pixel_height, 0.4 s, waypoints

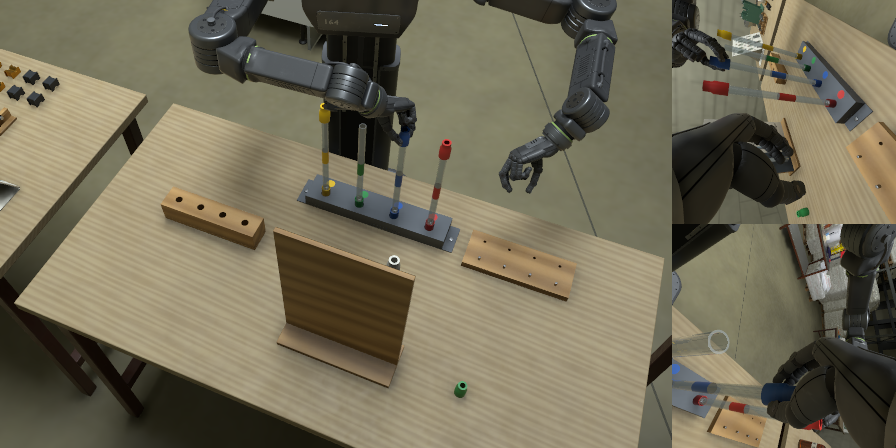R 138 974 908, 39 87 -32, 61 2 79, 16, tips 11 24 104, 19 53 105, 5 53 105, -9 36 47, -19 35 43. L 388 1054 836, -7 84 -54, 99 0 -13, 28, tips 13 -19 105, 20 -60 105, 5 -60 106, -8 -34 56, -18 -33 50. Base. Camera 1287, 0 82 57, 100 0 0

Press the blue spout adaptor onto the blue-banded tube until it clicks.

R402137308500500501504t500497500i500503500m500502500r500500500l500500500 L518187232500500500499t500500500i500500500r500500500l500501499 B500500500
